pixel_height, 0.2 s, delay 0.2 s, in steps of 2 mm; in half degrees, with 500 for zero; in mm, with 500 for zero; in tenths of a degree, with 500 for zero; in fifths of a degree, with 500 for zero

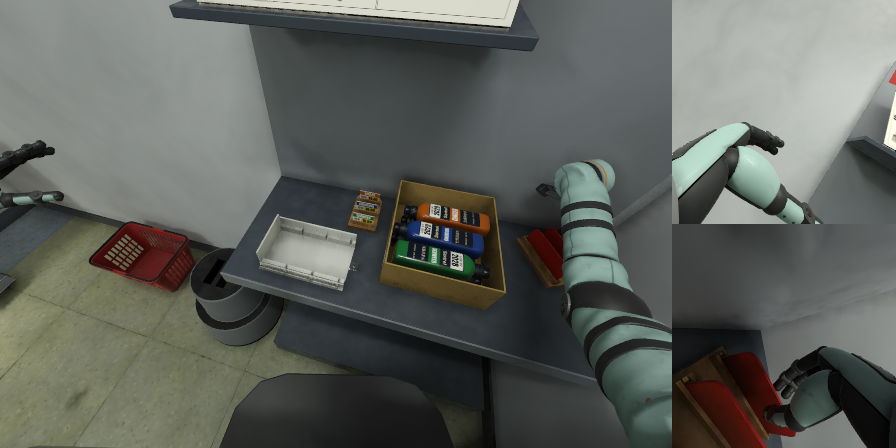R 603 528 355, 5 93 -37, 99 0 14, 18, tips 12 24 105, 18 54 105, 3 55 105. L -415 245 288, 81 2 58, 56 22 -80, 81, tips 13 10 103, 18 -89 104, 3 -89 105. Base. Head 1 48. Camera 1421, 0 79 62, 100 0 0

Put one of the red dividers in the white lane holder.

R579245441500500500482t500511500i500490500m500492500 L046170588500500500500 B500500500
